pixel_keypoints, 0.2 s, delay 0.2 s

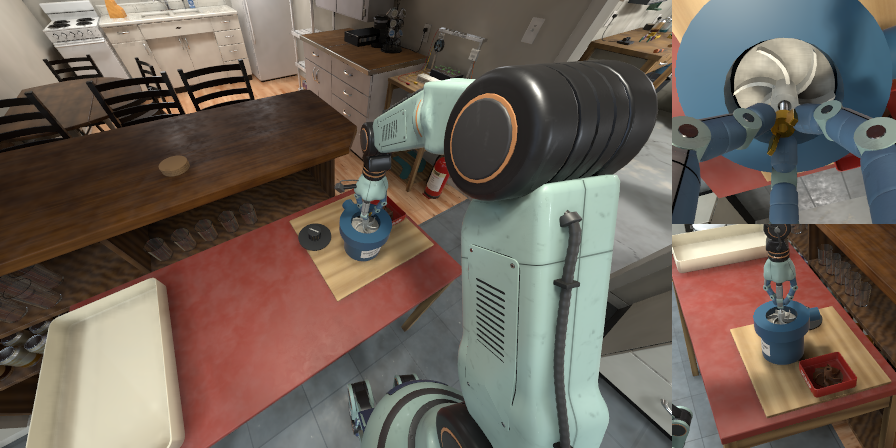R 97 -36 708, -1 63 78, 35 -73 59, 12, tips 0 -15 147, 12 7 146, -12 7 146. Base. Camera 731, 0 -63 -78

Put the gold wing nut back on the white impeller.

R535438502529485507531478497t500506498i497495498m503496498 B500500500
